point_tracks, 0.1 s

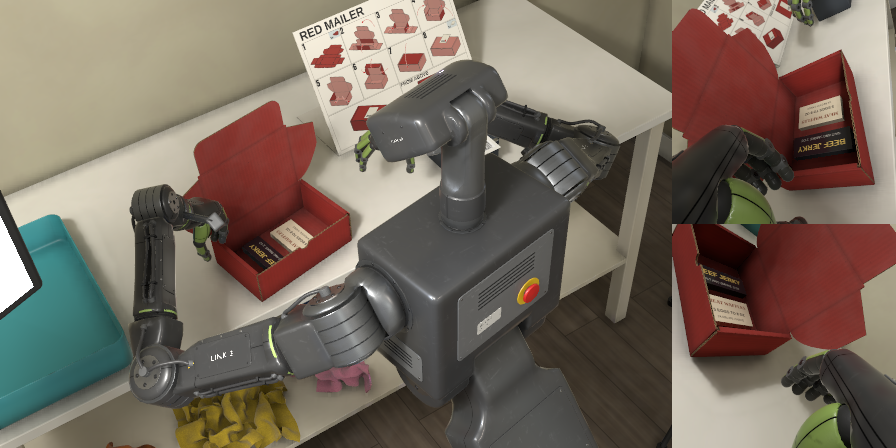R 105 -121 1937, 0 58 81, -100 -8 5, 82, tips 15 -2 124, 21 95 126, 4 95 125, -13 96 122, -28 95 107. L -233 41 1755, 9 71 70, -38 67 -64, 34, tips 15 -22 125, 21 -71 125, 4 -71 125, -13 -72 121, -27 -74 109. Base. Camera 1391, -9 -71 -69
0: (388.2, 127.0, 1.839)
1: (409.9, 167.1, 1.934)
2: (361.0, 163.5, 1.939)
3: (0.015, -0.002, 0.124)
4: (0.021, 0.095, 0.126)
5: (0.004, 0.095, 0.125)
6: (-0.013, 0.096, 0.122)
7: (-0.028, 0.095, 0.107)
10: (200.1, 198.5, 1.671)
11: (205.3, 254.6, 1.738)
12: (218.6, 235.0, 1.772)
13: (0.015, -0.022, 0.125)
14: (0.021, -0.071, 0.125)
15: (0.004, -0.071, 0.125)
16: (-0.013, -0.072, 0.121)
17: (-0.027, -0.074, 0.109)
base: (0.000, 0.000, 0.000)

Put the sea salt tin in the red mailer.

0: (411.7, 116.0, 1.859)
1: (433.5, 159.6, 1.945)
2: (385.9, 151.6, 1.963)
5: (0.004, 0.096, 0.125)
7: (-0.028, 0.096, 0.107)
10: (200.2, 198.5, 1.671)
11: (205.4, 254.5, 1.738)
12: (218.6, 235.1, 1.772)
